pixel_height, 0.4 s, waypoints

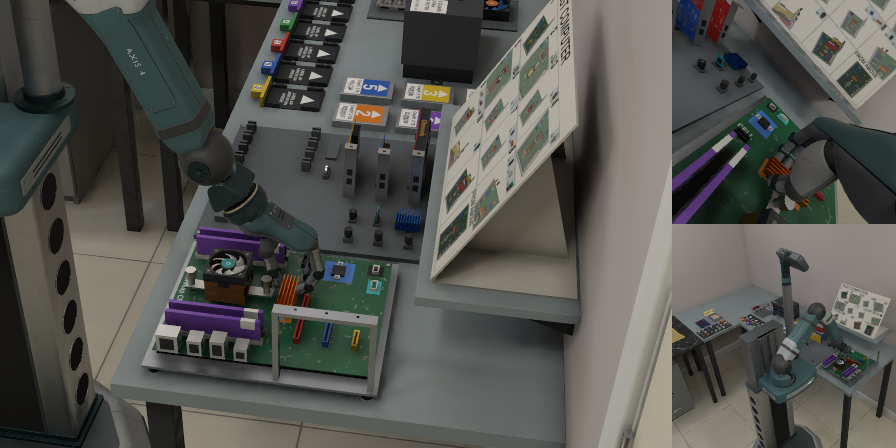R -43 999 1185, -1 100 -3, 99 0 -13, 16, tips 15 31 124, 24 62 125, 6 62 125. Base. Camera 1040, 1 60 80, 100 -2 0

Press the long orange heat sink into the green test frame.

R290281038500500500485t501513497i499494498m500494498 B500500500
